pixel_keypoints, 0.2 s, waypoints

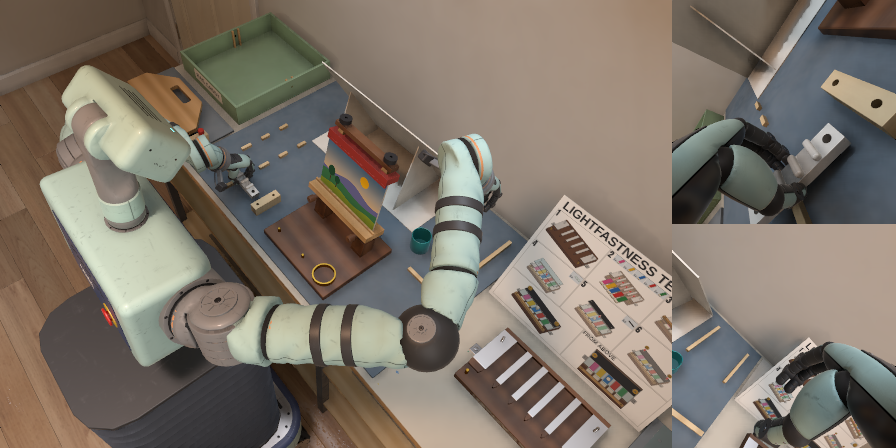R 259 -28 1052, -8 66 75, 82 -38 43, 40, tips 12 13 105, 18 66 105, 4 66 105. L -255 -122 1507, -9 50 86, -76 53 -38, 18, tips 13 -25 104, 18 -55 105, 4 -56 105. Base. Camera 1192, 1 -58 -81

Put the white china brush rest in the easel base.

R653407500623486499647467501t500500500i500500500m500501500 L411384458410430463417423459t503473488i499519493m500511496 B500500500
